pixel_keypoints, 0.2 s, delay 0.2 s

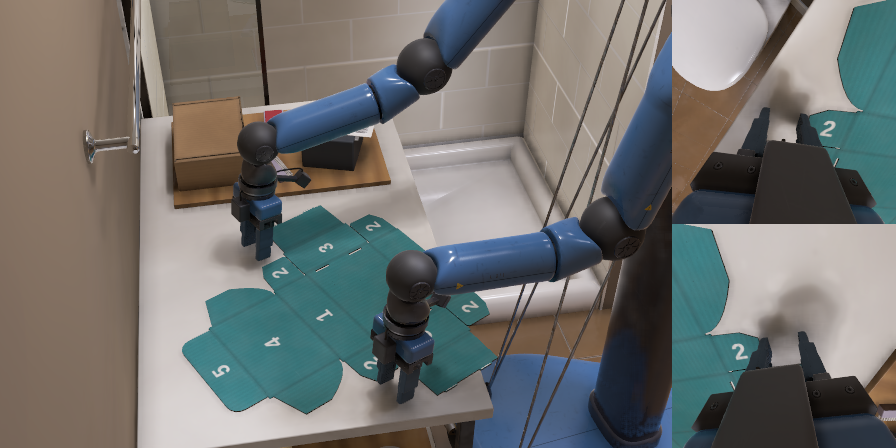R -149 41 1800, -7 81 58, -58 -51 64, 40. L 95 256 1533, -7 81 59, -58 -51 64, 40. Base. Camera 2057, -3 -77 -64

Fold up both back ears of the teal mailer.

R424464501 L561657509542722509565757509 B500500500
